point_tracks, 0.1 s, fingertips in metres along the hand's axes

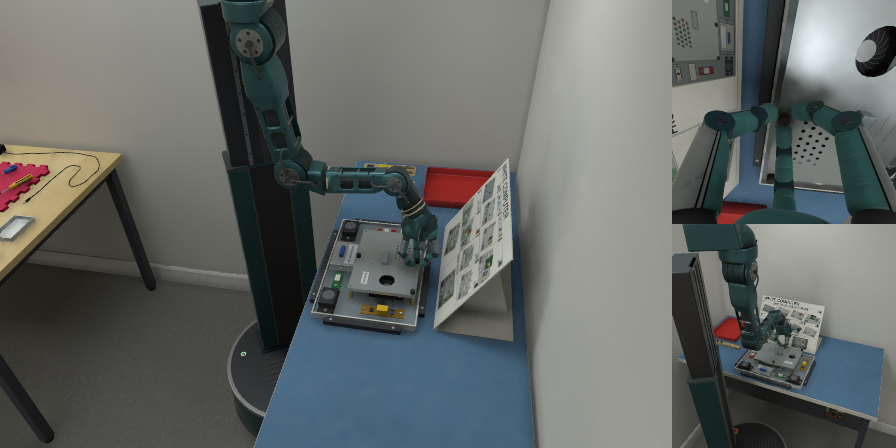R 221 96 1441, 5 79 61, -85 -29 45, 18, tips 0 -17 152, 16 9 153, -14 8 152. Base. Camera 1043, -5 -79 -62
0: (418.6, 223.1, 1.368)
1: (423.0, 260.5, 1.432)
2: (410.1, 256.1, 1.449)
3 thumb: (0.000, -0.017, 0.152)
4 index: (0.016, 0.009, 0.153)
5 middle: (-0.014, 0.008, 0.152)
base: (0.000, 0.000, 0.000)

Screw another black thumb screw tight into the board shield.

0: (418.8, 223.3, 1.368)
1: (421.5, 260.2, 1.434)
2: (411.4, 256.3, 1.448)
3 thumb: (0.000, -0.013, 0.152)
4 index: (0.011, 0.006, 0.153)
5 middle: (-0.010, 0.006, 0.152)
